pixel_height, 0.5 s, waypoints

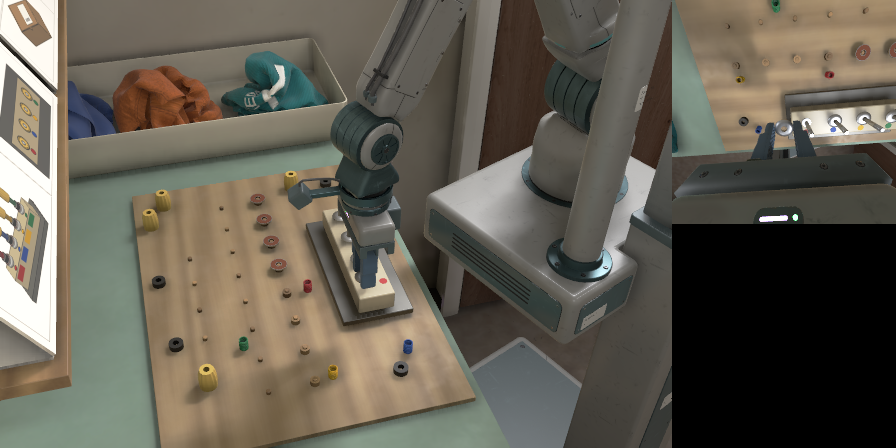R 39 748 817, 1 100 0, -26 0 97, 26. Base. Camera 867, 0 63 78, 100 0 0

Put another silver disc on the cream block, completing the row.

R369248120501500500494 B500500500
